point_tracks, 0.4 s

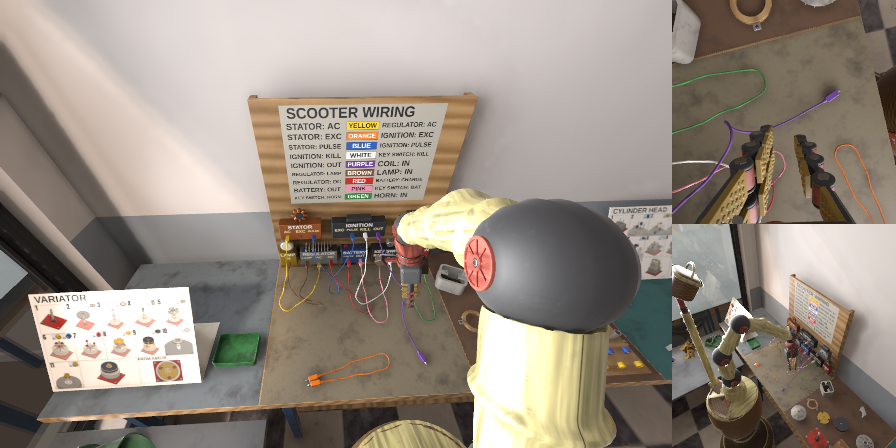R 227 227 802, 17 77 61, -15 63 -76, 23. Base. Camera 864, 0 -76 -65
0: (409.0, 270.9, 0.728)
1: (408.4, 290.8, 0.818)
2: (409.3, 302.8, 0.785)
base: (0.000, 0.000, 0.000)

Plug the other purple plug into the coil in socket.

0: (414.5, 281.7, 0.723)
1: (415.2, 302.9, 0.807)
2: (411.7, 314.3, 0.777)
